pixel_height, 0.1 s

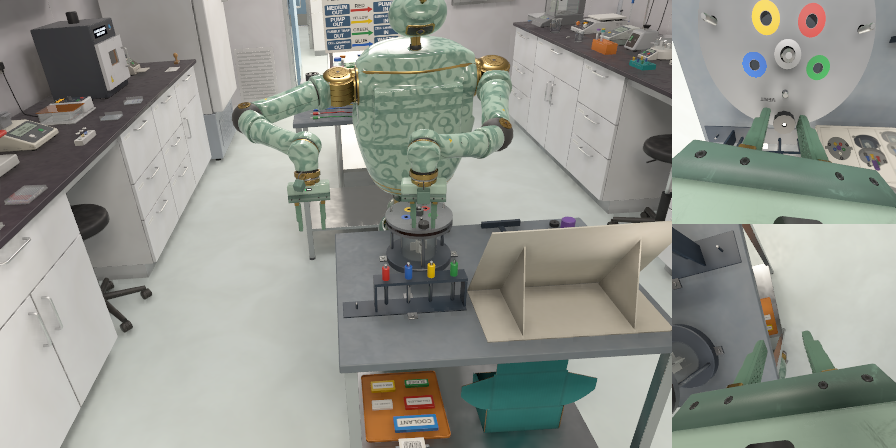R -110 675 1201, 1 98 -20, -100 0 -4, 50. L 185 664 1161, 1 100 0, 99 -1 -17, 38. Base. Camera 821, -3 49 87, 100 7 0

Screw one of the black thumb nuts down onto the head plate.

L423222157500441500500 B500500500
